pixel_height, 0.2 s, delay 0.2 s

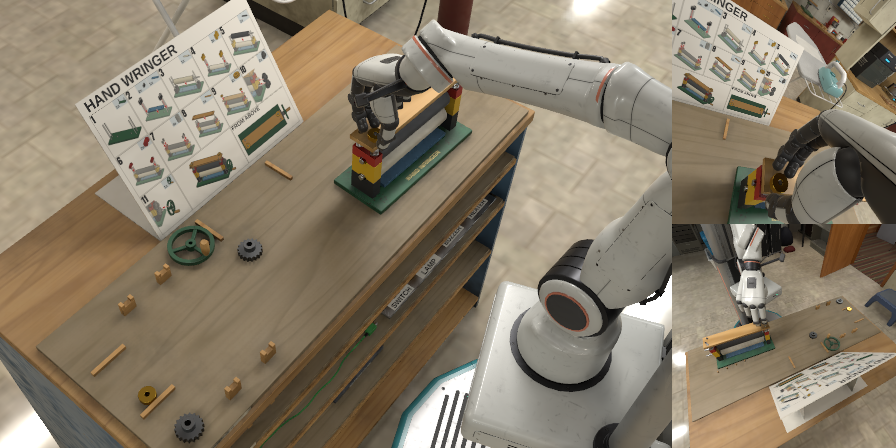R 79 973 996, 1 100 0, -42 1 91, 33, tips 21 39 176, 34 93 178, 9 94 178, -14 57 94, -30 56 85. Camera 1172, 1 78 63, 100 -1 0

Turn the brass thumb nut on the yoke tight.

R375129200500460502501t501500501i500501500m499500500r500500500l500500499
